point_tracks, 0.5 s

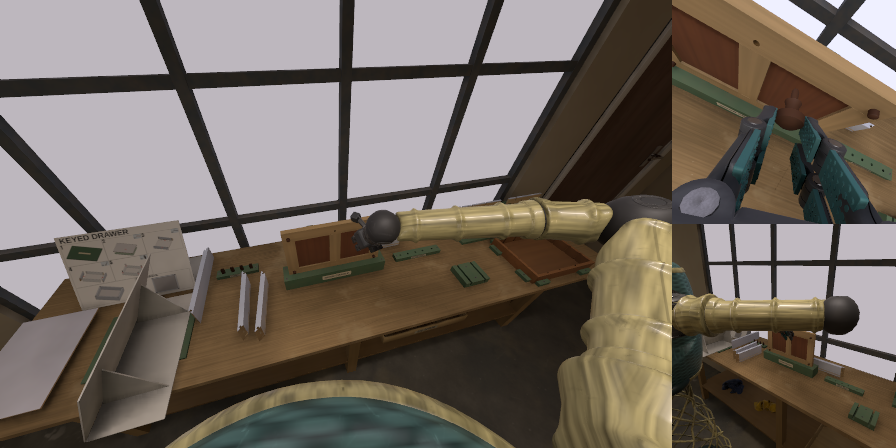R 89 62 784, -12 23 97, 91 -36 20, 27. Base. Head -5 41. Camera 1669, 0 -76 -65
0: (369.8, 234.4, 0.669)
1: (354.5, 243.1, 0.780)
2: (366.3, 238.1, 0.789)
base: (0.000, 0.000, 0.000)
head: (-0.079, 0.714)

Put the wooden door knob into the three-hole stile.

0: (346.1, 242.8, 0.687)
1: (336.1, 243.6, 0.803)
2: (341.5, 242.5, 0.806)
head: (-0.082, 0.715)
